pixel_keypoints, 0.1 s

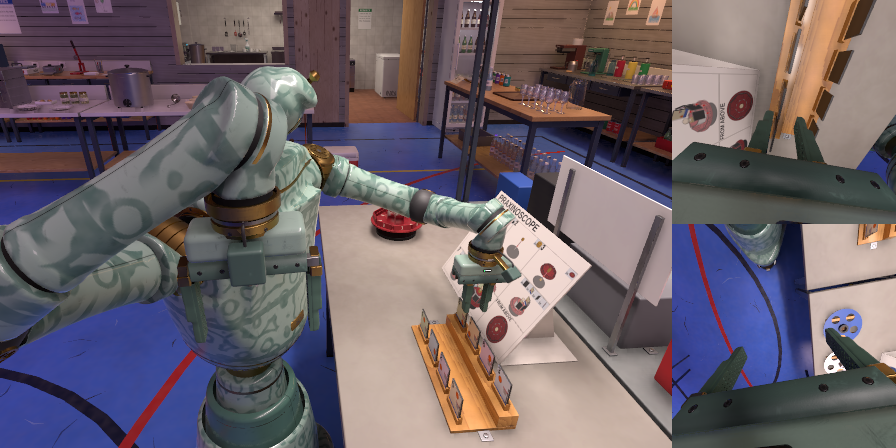R -85 107 455, 1 90 44, 99 -7 12, 110. L 308 181 928, -1 90 43, -100 3 -8, 30. Base. Camera 715, 0 -90 -44

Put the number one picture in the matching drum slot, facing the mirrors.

R411494506361651504481633504 L645550502626620502647618502 B505489497
